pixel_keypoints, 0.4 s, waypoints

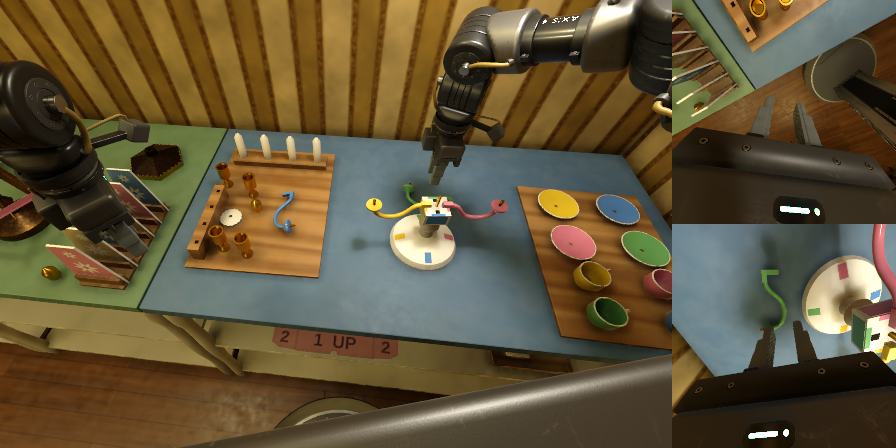R 224 -114 710, 0 60 80, -7 80 -60, 26. L -289 22 440, 0 59 80, 68 59 -44, 29. Base. Camera 1378, 0 -60 -80

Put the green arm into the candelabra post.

R599416624585458607587478611 L239431500 B500500500
